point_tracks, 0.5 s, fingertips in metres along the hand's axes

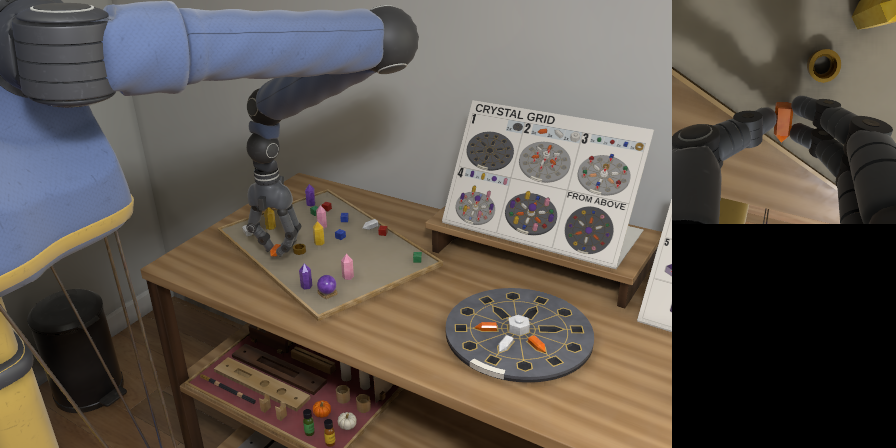R -150 51 1841, 7 87 48, 94 10 -32, 13, tips 0 -19 176, 15 17 178, -15 17 178. Base. Camera 981, -7 -87 -48
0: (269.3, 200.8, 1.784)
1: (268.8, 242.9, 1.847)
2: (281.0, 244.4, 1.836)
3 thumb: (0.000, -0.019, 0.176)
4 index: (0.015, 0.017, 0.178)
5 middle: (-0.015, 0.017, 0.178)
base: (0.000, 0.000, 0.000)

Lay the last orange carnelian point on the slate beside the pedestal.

0: (299.3, 183.7, 1.714)
1: (301.1, 227.9, 1.776)
2: (307.5, 230.0, 1.765)
3 thumb: (0.000, -0.011, 0.173)
4 index: (0.015, 0.010, 0.176)
5 middle: (-0.015, 0.011, 0.176)
